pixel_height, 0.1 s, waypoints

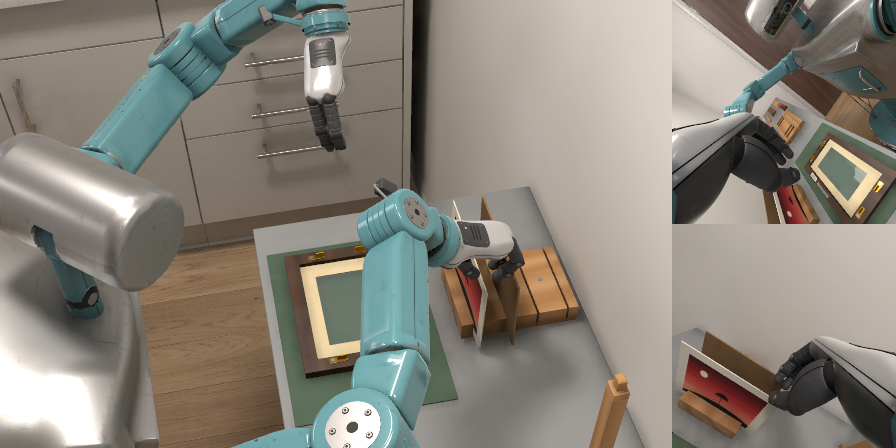R 154 1013 857, 12 97 23, 98 -15 14, 13, tips 15 33 124, 21 61 125, 4 61 126. L -44 910 1018, 15 98 -16, 3 16 99, 16, tips 15 -32 124, 21 -62 126, 4 -62 125. Base. Camera 1176, -3 73 68, 100 4 0

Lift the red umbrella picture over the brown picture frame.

R483273153499498501501t500500500i500500500m500500500 L332135266500499500499t500500500i500500500m500500500 B500499500
